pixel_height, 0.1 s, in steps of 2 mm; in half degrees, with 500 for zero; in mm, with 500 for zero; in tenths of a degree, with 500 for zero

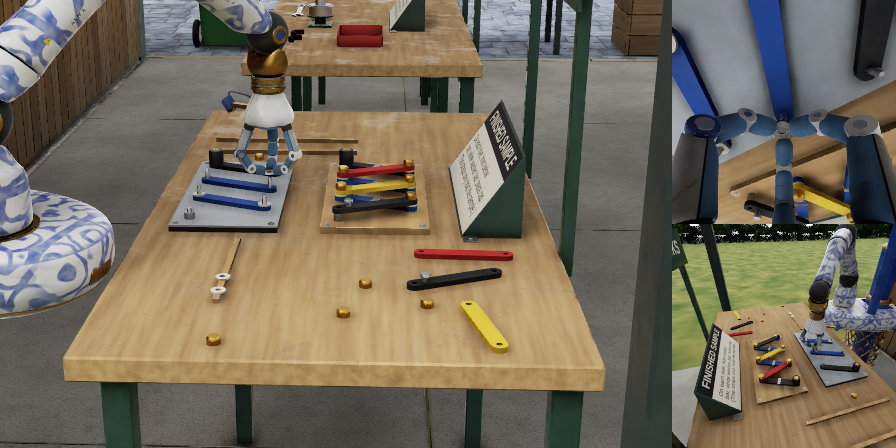R -118 585 1915, 0 100 0, 90 0 44, 16, tips 0 -17 133, 13 7 132, -14 8 133. Base. Camera 1491, 0 34 94, 100 0 0

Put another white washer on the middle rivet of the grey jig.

R269175451500500500485t500504498i496497497m505497497
